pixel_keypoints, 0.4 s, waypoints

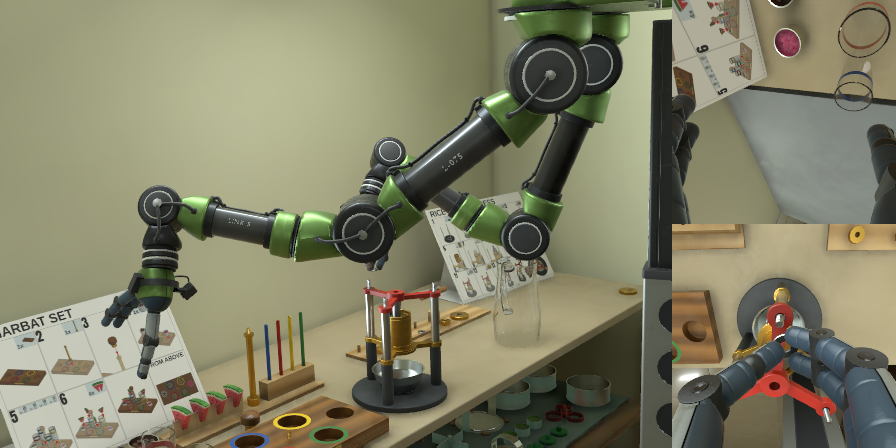R 80 85 1874, 4 98 20, 63 -18 76, 1, tips 0 -9 145, 12 9 147, -12 10 147. L -355 204 1449, -44 86 25, 52 47 -71, 126, tips 0 75 145, 12 -74 147, -12 -74 147. Base. Camera 744, -5 -98 -20

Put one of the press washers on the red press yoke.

R533481501533561502537559499t500519489i500484492m500483492 L320588500308715500278641500 B500500500
